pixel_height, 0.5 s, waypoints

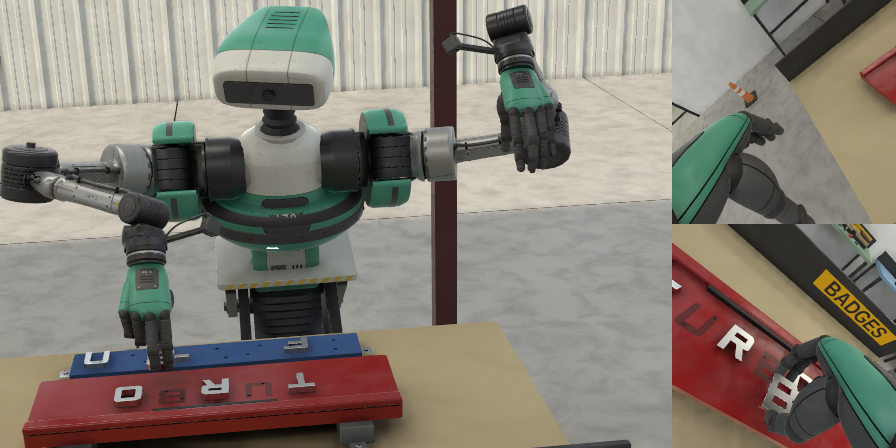R -288 713 1497, 0 100 1, 11 1 -99, 40, tips 15 18 124, 23 74 125, 6 74 125, -10 42 56, -22 42 51. L 273 479 1710, 0 100 0, -11 0 99, 96, tips 15 12 123, 21 -106 124, 4 -106 125, -13 -107 122, -28 -104 102. Base. Camera 811, -1 32 95, 100 4 0

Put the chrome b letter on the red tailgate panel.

R172374085499500500485t501523495i499488498m500489497r500500500l500500500 L514154332500500500500 B500500500
